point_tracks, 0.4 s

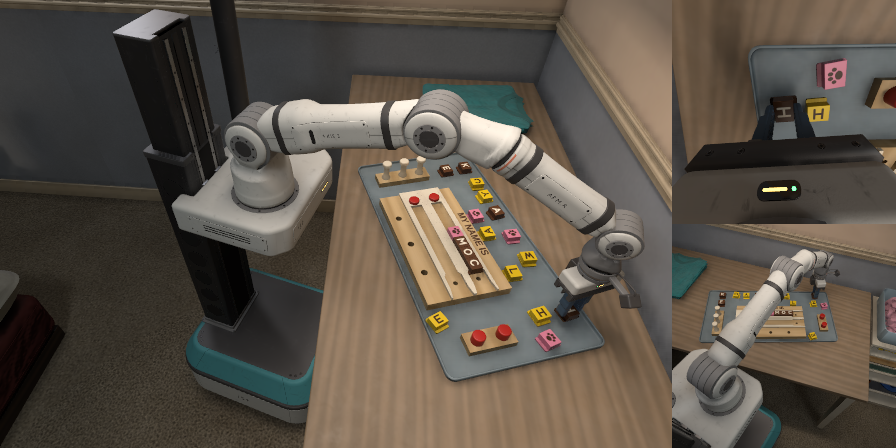R 493 175 930, 0 70 71, -95 21 -22, 27. Base. Camera 826, 1 -70 -71
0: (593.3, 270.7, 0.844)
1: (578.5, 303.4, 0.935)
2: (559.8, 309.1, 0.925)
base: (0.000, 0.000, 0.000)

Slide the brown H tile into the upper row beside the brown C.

0: (549.3, 253.6, 0.838)
1: (536.7, 289.0, 0.927)
2: (521.1, 292.7, 0.920)
